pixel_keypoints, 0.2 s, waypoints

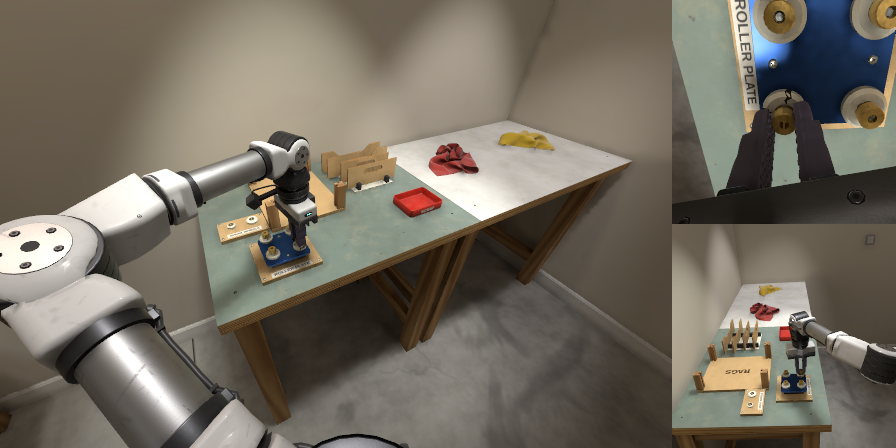R -91 34 649, 0 77 63, -61 -50 61, 17. Base. Camera 511, 0 -78 -63

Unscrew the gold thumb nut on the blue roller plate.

R457458500468529493457512507 B500500500
